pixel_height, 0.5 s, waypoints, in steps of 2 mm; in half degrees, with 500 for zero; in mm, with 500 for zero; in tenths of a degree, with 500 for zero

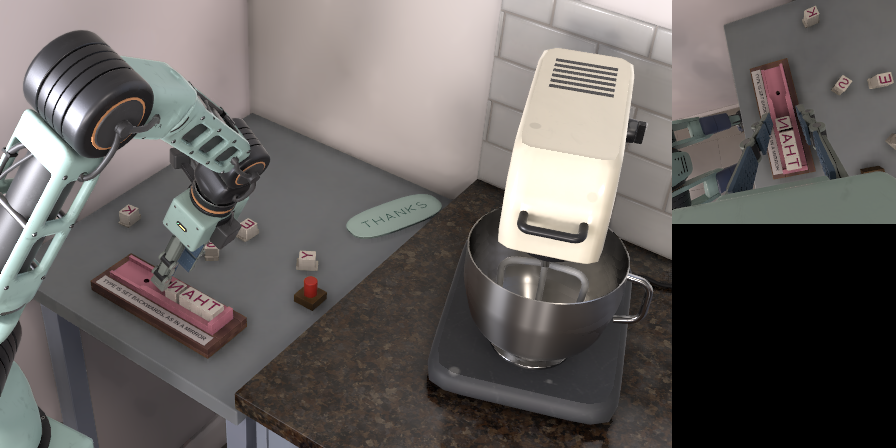R -203 975 1151, -36 90 26, 59 0 81, 44. Base. Camera 1903, 2 61 79, 100 -3 0

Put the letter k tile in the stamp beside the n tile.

R146199473502492503500 B500500500
